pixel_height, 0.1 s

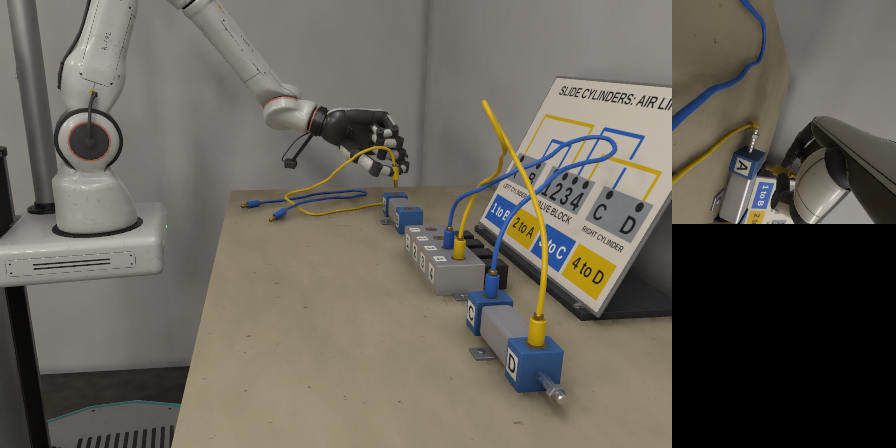R 131 240 1195, 58 41 -71, 77 0 64, 0, tips 25 52 153, 26 81 156, 9 64 89, -14 61 79, -31 60 72. Base. Camera 332, 0 28 96, 100 0 0

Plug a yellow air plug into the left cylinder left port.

R399173090499500500500t502514494i503485493m500501499r499501499l501499501 B500500500
